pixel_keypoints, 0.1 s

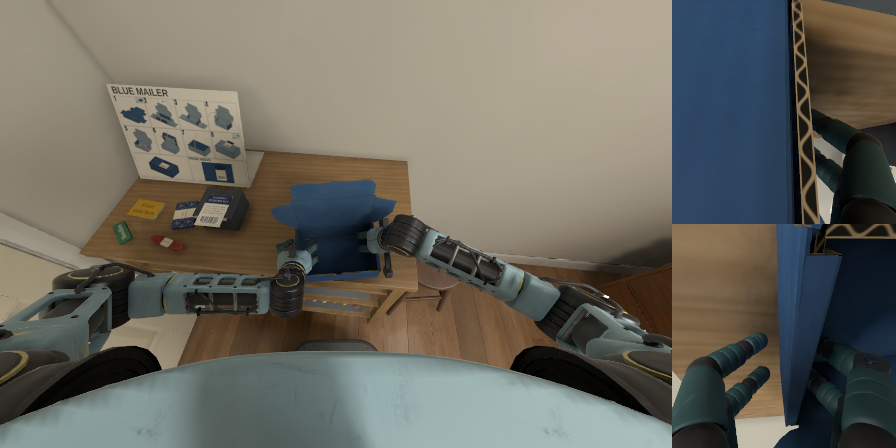R 108 55 662, -13 14 98, -99 3 -13, 34, tips 18 -22 131, 19 28 131, -19 22 131, -19 -22 131. L -107 68 651, -5 -32 95, -100 5 -3, 28, tips 19 23 131, 19 -21 131, -19 -22 130, -19 22 131. Base. Head 0 58. Camera 1425, 0 -53 -85

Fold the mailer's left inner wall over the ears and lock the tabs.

R552517406547524421531526426t500500500i500497500m500500500r500500500 L454557419450532439471531440t500500500i500499500m500499500r500500500 B500500500
